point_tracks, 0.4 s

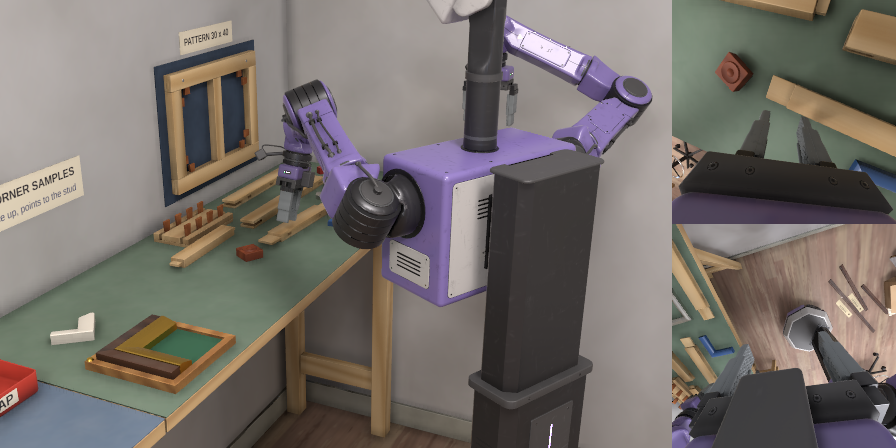R 361 -252 1996, 0 93 36, 88 17 -45, 94. L -116 -19 1996, -18 97 17, 31 -11 94, 39. Base. Camera 761, 0 -93 -36
0: (490.6, 65.9, 1.954)
1: (464.7, 114.0, 2.022)
2: (510.9, 119.3, 1.971)
10: (294.8, 165.2, 1.976)
11: (290.6, 213.7, 2.024)
12: (281.5, 216.1, 1.968)
base: (0.000, 0.000, 0.000)

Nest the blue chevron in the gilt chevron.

0: (490.5, 65.8, 1.953)
1: (464.6, 113.9, 2.021)
2: (510.8, 119.2, 1.970)
10: (340.0, 148.5, 2.016)
11: (341.7, 193.8, 2.079)
12: (331.3, 199.3, 2.028)
